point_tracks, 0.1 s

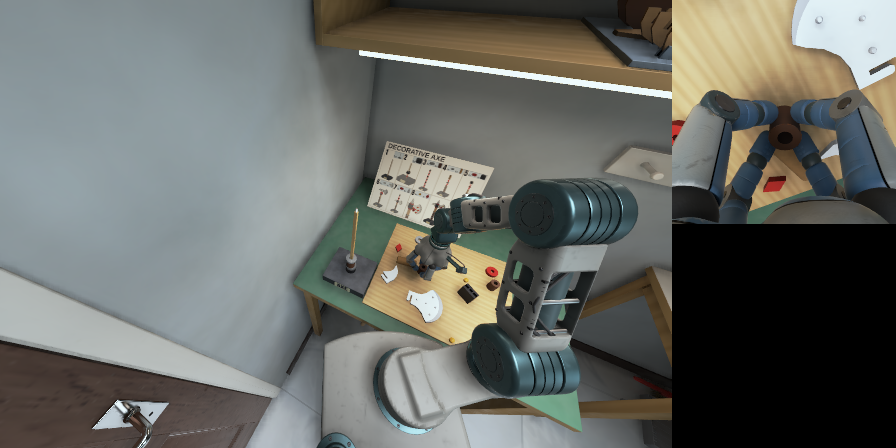R 311 159 802, 0 64 77, -98 -16 14, 24, tips 0 -21 157, 22 0 157, 0 23 157, -22 0 157. Base. Camera 772, 0 -64 -77
0: (433.2, 248.7, 0.710)
1: (428.4, 268.5, 0.799)
2: (415.7, 266.2, 0.805)
3: (0.000, -0.021, 0.157)
4: (0.022, 0.000, 0.157)
5: (0.000, 0.023, 0.157)
6: (-0.022, 0.000, 0.157)
base: (0.000, 0.000, 0.000)

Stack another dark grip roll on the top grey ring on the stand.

0: (435.1, 242.6, 0.672)
1: (427.6, 263.5, 0.762)
2: (418.7, 262.2, 0.765)
3: (0.000, -0.016, 0.155)
4: (0.014, 0.000, 0.154)
5: (0.000, 0.014, 0.154)
6: (-0.015, 0.000, 0.154)
